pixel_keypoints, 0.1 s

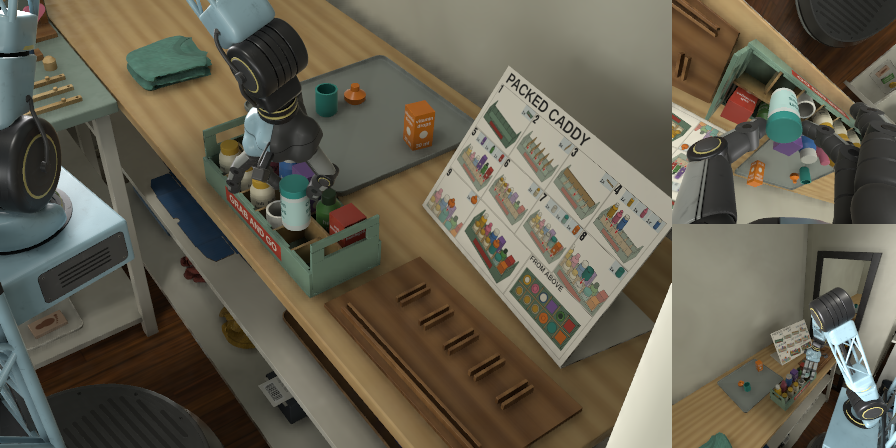R -68 -64 1298, 8 56 82, -93 -25 27, 41, tips 0 -33 175, 30 95 176, 0 31 177, -30 95 176. Base. Camera 1778, 0 -75 -67

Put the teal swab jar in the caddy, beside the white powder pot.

R448370502470447504444437501t500524492i500501500m500463485r500500500 B500500500
